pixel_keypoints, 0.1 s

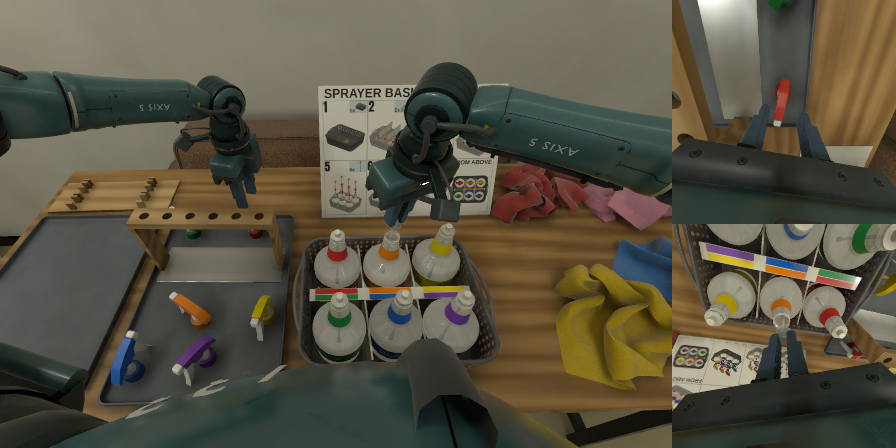R 95 -13 502, -7 54 84, -90 32 -28, 9. L -187 -59 663, -1 67 74, 20 -73 66, 36. Base. Head 15 48. Camera 1377, 0 -67 -74

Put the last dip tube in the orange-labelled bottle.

R575430547562498536549505539 L397384500 B500500500
